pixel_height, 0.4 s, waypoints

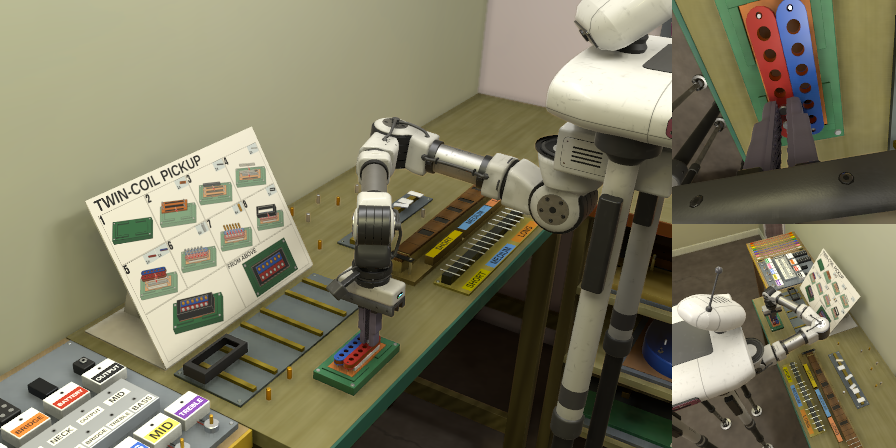R 83 858 1240, 1 100 -1, -83 2 55, 7. Base. Camera 910, 1 45 89, 100 -3 0

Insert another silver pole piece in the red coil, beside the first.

R368337051500500500515
